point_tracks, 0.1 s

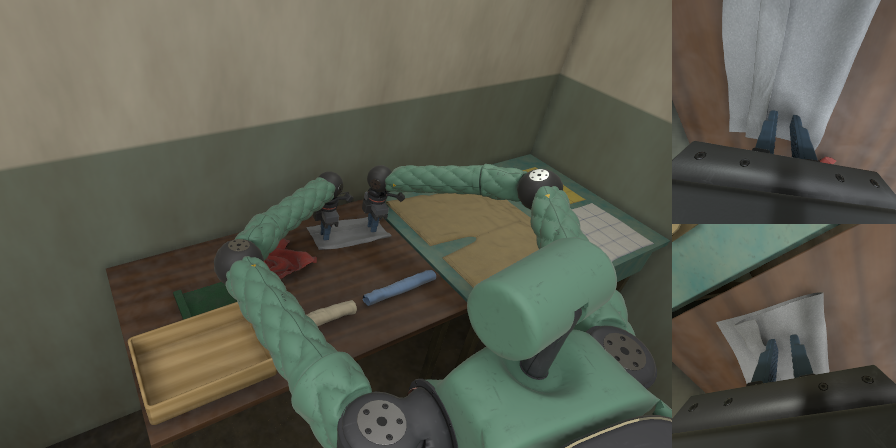R 131 9 1707, -8 77 63, 33 62 -72, 19. L -39 36 1653, -8 78 62, 33 61 -72, 19. Camera 1073, 7 -78 -62
0: (375.7, 198.7, 1.632)
1: (369.2, 222.1, 1.721)
2: (373.2, 228.8, 1.693)
10: (326.5, 205.8, 1.578)
11: (325.7, 236.7, 1.639)
12: (322.3, 229.7, 1.667)

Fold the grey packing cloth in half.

0: (375.4, 200.5, 1.637)
1: (368.9, 223.8, 1.726)
2: (373.0, 230.5, 1.698)
10: (326.4, 207.6, 1.583)
11: (325.6, 238.3, 1.644)
12: (322.2, 231.4, 1.672)
